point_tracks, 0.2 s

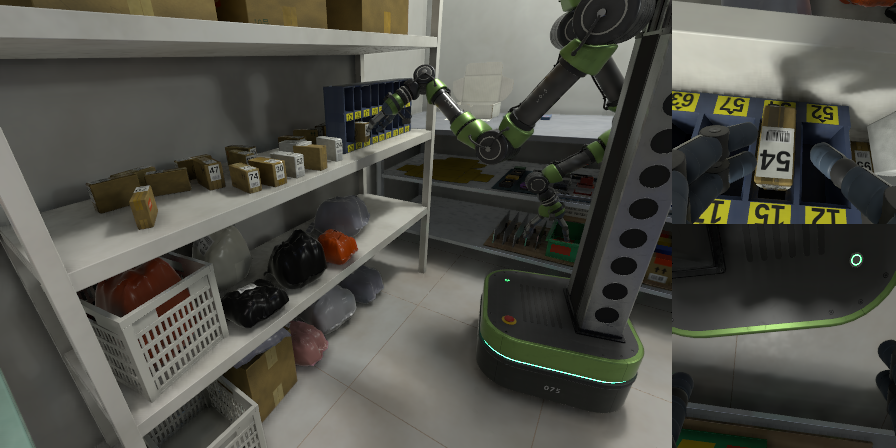R 863 49 1388, 6 91 41, -92 -12 38, 126, tips 0 -75 146, 12 74 147, -12 74 147. L 141 -361 1261, -52 47 71, -62 36 -70, 37, tips 0 28 145, 12 -27 146, -12 -27 146. Base. Camera 1114, -6 -91 -41
0: (550.9, 207.9, 1.338)
1: (565.8, 237.3, 1.360)
2: (524.7, 232.7, 1.416)
3: (0.000, -0.075, 0.146)
4: (0.012, 0.074, 0.147)
5: (-0.012, 0.074, 0.147)
10: (393.5, 103.2, 1.176)
11: (368.6, 127.8, 1.241)
12: (376.8, 125.3, 1.281)
13: (0.000, 0.028, 0.145)
14: (0.012, -0.027, 0.146)
15: (-0.012, -0.027, 0.146)
base: (0.000, 0.000, 0.000)

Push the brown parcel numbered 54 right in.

0: (550.8, 207.9, 1.338)
1: (565.7, 237.3, 1.360)
2: (524.7, 232.7, 1.415)
10: (390.0, 105.1, 1.167)
11: (365.2, 129.7, 1.232)
12: (373.5, 127.2, 1.272)
13: (0.000, 0.027, 0.145)
15: (-0.012, -0.026, 0.146)
